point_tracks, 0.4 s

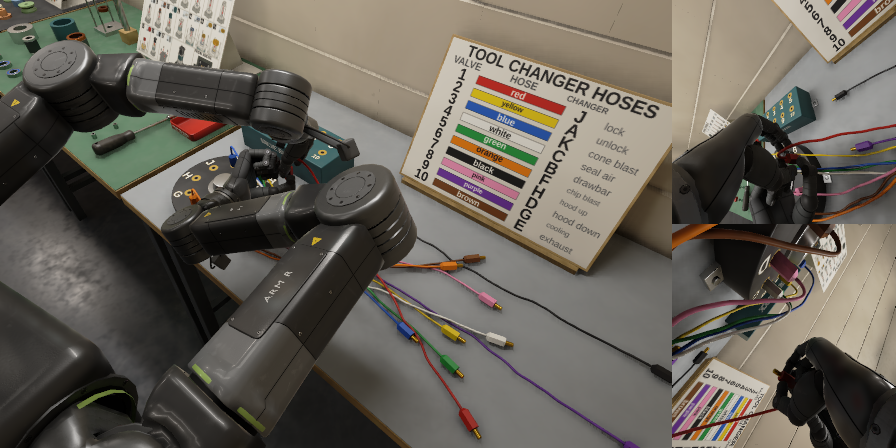R -75 -96 768, 93 -26 24, -36 -68 63, 3, tips 18 33 106, 18 59 107, 6 45 63, -10 43 56, -22 42 51. L -82 -107 750, -33 55 77, -36 68 -64, 26, tips 15 -26 124, 24 -67 126, 7 -67 126, -10 -40 66, -22 -39 59. Base. Camera 645, 0 -68 -73
0: (228.6, 186.2, 0.739)
1: (295.9, 174.3, 0.761)
2: (292.1, 166.6, 0.775)
3: (0.018, 0.033, 0.106)
4: (0.018, 0.059, 0.107)
5: (0.006, 0.045, 0.063)
6: (-0.010, 0.043, 0.056)
7: (-0.022, 0.042, 0.051)
10: (307.3, 112.6, 0.658)
11: (283.2, 170.9, 0.735)
12: (294.3, 155.7, 0.765)
13: (0.015, -0.026, 0.124)
14: (0.024, -0.067, 0.126)
15: (0.007, -0.067, 0.126)
16: (-0.010, -0.040, 0.066)
17: (-0.022, -0.039, 0.059)
base: (0.000, 0.000, 0.000)

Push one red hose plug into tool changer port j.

0: (228.7, 185.8, 0.738)
1: (295.7, 173.4, 0.761)
2: (292.5, 166.8, 0.774)
3: (0.018, 0.042, 0.101)
4: (0.020, 0.051, 0.104)
7: (-0.021, 0.041, 0.051)
10: (306.4, 114.1, 0.660)
11: (282.7, 171.9, 0.738)
12: (293.4, 157.2, 0.767)
13: (0.015, -0.028, 0.124)
14: (0.024, -0.065, 0.126)
15: (0.007, -0.065, 0.126)
17: (-0.021, -0.039, 0.059)
